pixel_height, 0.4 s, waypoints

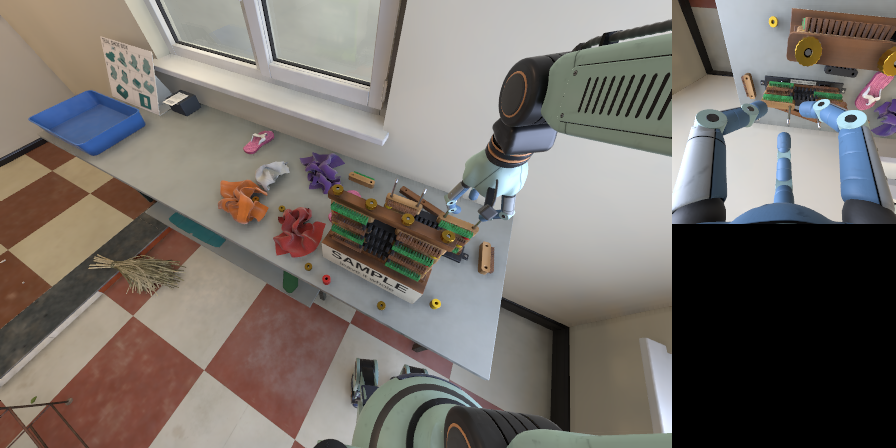R 286 390 299, 15 99 8, -58 2 82, 42, tips 0 -30 146, 25 14 146, -25 15 146. Base. Camera 774, 0 84 55, 100 0 0

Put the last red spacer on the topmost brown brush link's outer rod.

R432228391494482503504t500499501i502502501m498501501
